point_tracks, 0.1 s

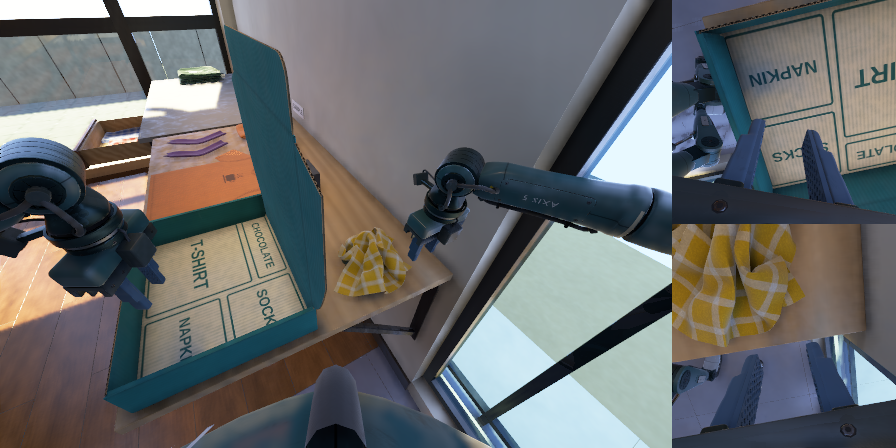R 188 57 560, -3 66 75, 87 -34 34, 39. L -293 102 400, 0 72 70, 0 -70 72, 34. Base. Head 0 41. Camera 1340, 0 -75 -66
0: (439.6, 210.6, 0.470)
1: (410.5, 254.3, 0.550)
2: (431.2, 244.1, 0.570)
10: (97.9, 236.1, 0.317)
11: (156.0, 274.1, 0.420)
12: (137.9, 304.6, 0.381)
base: (0.000, 0.000, 0.000)
head: (-0.001, 0.722)

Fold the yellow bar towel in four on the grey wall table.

0: (435.6, 211.2, 0.491)
1: (407.5, 252.0, 0.573)
2: (429.9, 244.9, 0.588)
10: (98.0, 235.9, 0.317)
11: (156.0, 274.0, 0.420)
12: (137.9, 304.4, 0.381)
head: (-0.001, 0.723)
